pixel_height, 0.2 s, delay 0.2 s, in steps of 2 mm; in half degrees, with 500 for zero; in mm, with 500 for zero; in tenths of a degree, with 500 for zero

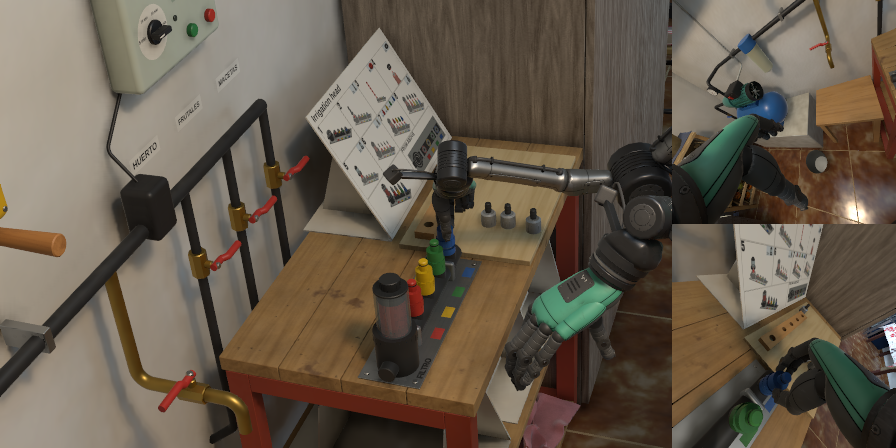R 78 1114 1686, -2 100 0, 7 1 100, 20, tips 14 29 124, 24 65 125, 6 63 124, -10 43 56, -22 42 51. L 178 895 1040, 0 100 0, 99 0 15, 96, tips 15 12 123, 21 -106 124, 4 -106 125, -13 -107 122, -28 -104 102. Base. Camera 1970, -6 54 84, 99 11 0

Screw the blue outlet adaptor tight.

R445227428500489500501t500499500i500501500m500501500r500500500l500500500 L560359537
